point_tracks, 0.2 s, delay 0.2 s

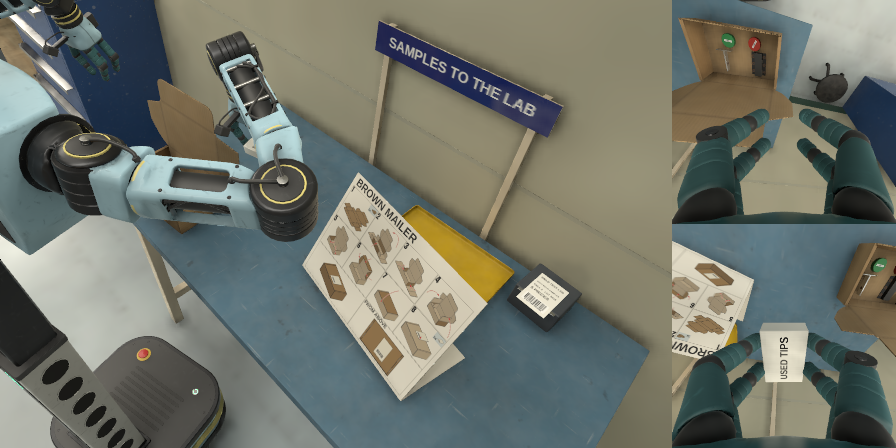R -159 -177 954, 8 49 87, -85 -42 32, 40, tips 19 -28 131, 19 28 131, -19 28 131, -19 -28 131. L -577 -387 1113, 9 48 87, -85 -42 32, 30, tips 19 23 131, 19 -23 131, -19 -23 131, -19 23 131. Base. Camera 956, 6 -68 -73
0: (245.7, 98.6, 0.850)
1: (271.5, 144.7, 0.945)
2: (249.2, 134.6, 0.964)
3: (0.019, -0.028, 0.131)
4: (0.019, 0.028, 0.131)
5: (-0.019, 0.028, 0.131)
6: (-0.019, -0.028, 0.131)
10: (73.7, 25.2, 1.008)
11: (95.6, 64.0, 1.121)
12: (109.3, 70.3, 1.105)
13: (0.019, 0.023, 0.131)
14: (0.019, -0.023, 0.131)
15: (-0.019, -0.023, 0.131)
16: (-0.019, 0.023, 0.131)
base: (0.000, 0.000, 0.000)

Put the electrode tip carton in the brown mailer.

0: (245.2, 98.2, 0.850)
1: (268.3, 143.0, 0.947)
2: (251.5, 135.4, 0.962)
3: (0.019, -0.017, 0.128)
4: (0.019, 0.011, 0.126)
5: (-0.019, 0.011, 0.126)
6: (-0.019, -0.011, 0.126)
10: (73.5, 25.2, 1.009)
11: (95.3, 64.0, 1.122)
12: (109.2, 70.3, 1.105)
16: (-0.019, 0.024, 0.131)
base: (-0.026, 0.096, -0.082)
